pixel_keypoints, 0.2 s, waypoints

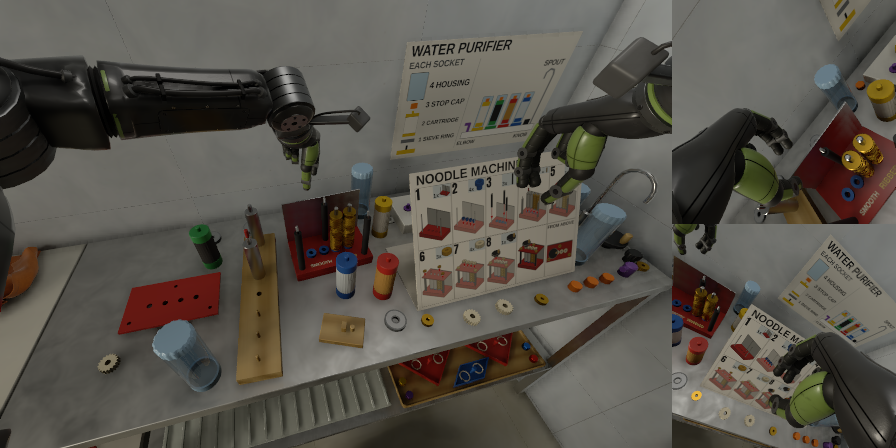R 269 -50 381, 0 72 69, -15 -68 72, 22, tips 14 29 124, 24 66 126, 6 65 125, -10 41 66, -21 39 59. L -57 -99 600, -6 71 70, -6 70 -71, 35, tips 15 -22 125, 23 -72 125, 6 -72 126, -10 -40 66, -22 -40 59. Base. Head 2 43. Camera 1402, 0 -72 -69

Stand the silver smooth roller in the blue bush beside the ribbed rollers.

R758302500714459496691428504t500500500r500500499l501500499 L442352512445446505449421513i500500500m500500500r500500500l500500500 B500500500
